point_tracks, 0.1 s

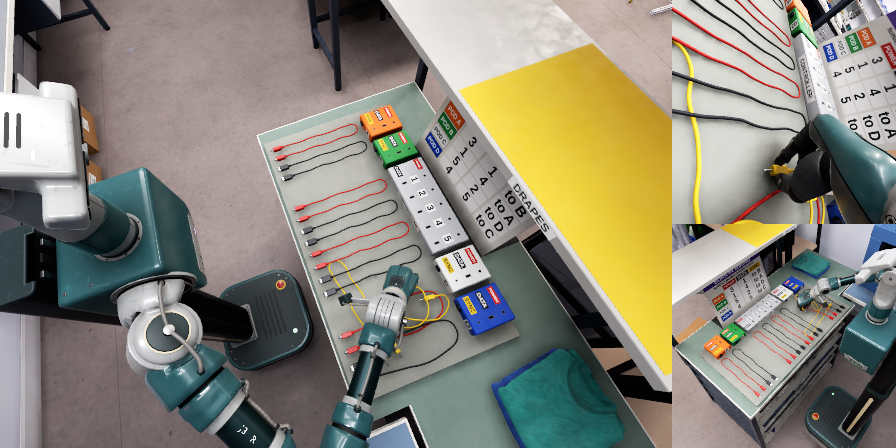R 172 173 867, 30 41 87, 25 -91 34, 2, tips 8 31 124, 17 51 126, 6 45 62, -10 43 55, -22 42 51. Base. Camera 1723, -5 -38 -92
0: (391.5, 274.6, 0.763)
1: (396.9, 290.0, 0.863)
2: (398.4, 282.3, 0.870)
3: (0.008, 0.031, 0.124)
4: (0.017, 0.051, 0.126)
5: (0.006, 0.045, 0.062)
6: (-0.010, 0.043, 0.055)
7: (-0.022, 0.042, 0.051)
base: (0.000, 0.000, 0.000)

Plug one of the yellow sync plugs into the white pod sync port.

0: (391.1, 274.8, 0.766)
1: (396.3, 289.9, 0.866)
2: (397.7, 282.8, 0.873)
3: (0.009, 0.031, 0.124)
4: (0.019, 0.053, 0.126)
6: (-0.010, 0.043, 0.056)
7: (-0.021, 0.042, 0.051)
